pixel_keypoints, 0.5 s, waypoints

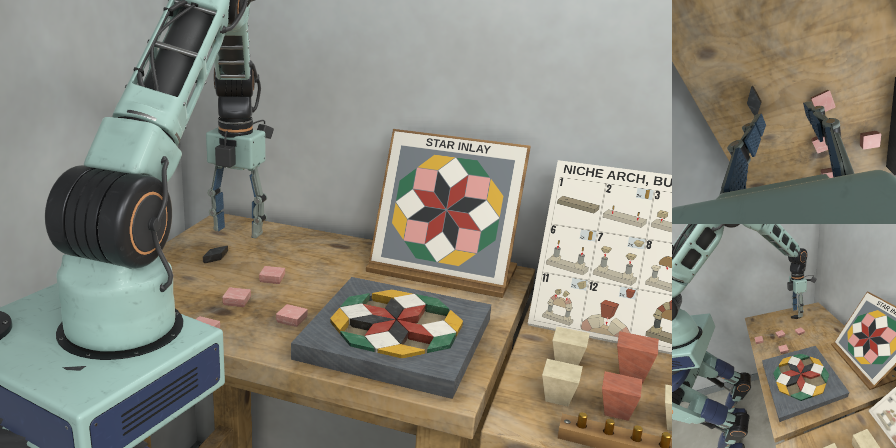R -189 -2 1490, -3 93 37, 93 16 -33, 70. Base. Camera 652, 2 -93 -37

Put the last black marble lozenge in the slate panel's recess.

R377423533364506526394511538 B500500500
